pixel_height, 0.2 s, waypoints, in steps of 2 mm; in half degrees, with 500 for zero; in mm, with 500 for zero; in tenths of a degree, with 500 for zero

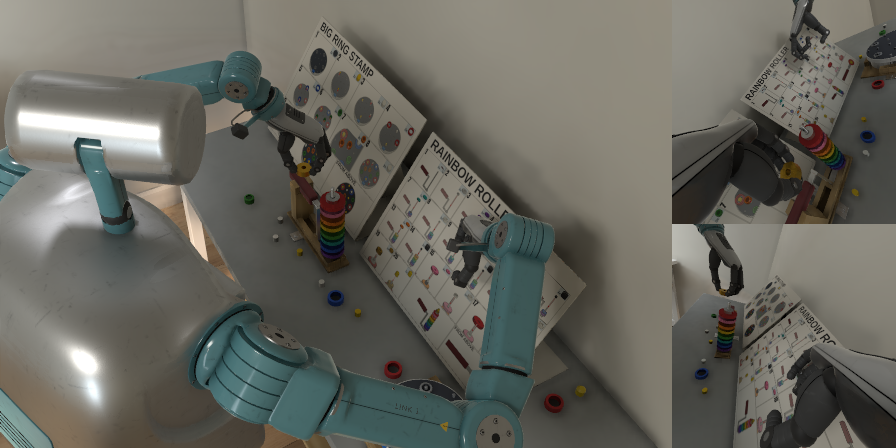R 209 973 844, -31 95 4, 11 0 99, 32, tips 16 14 109, 15 80 109, 7 44 74. L -52 968 1079, 0 100 0, -100 0 -3, 20, tips 16 -29 124, 23 -64 125, 6 -64 125. Base. Camera 1975, 1 72 69, 100 -1 0

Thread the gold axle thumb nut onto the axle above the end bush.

R454263501500500500501t500500500i501500500m500500499 L320170512500504500485t500484495i499508497m500508496 B500500500
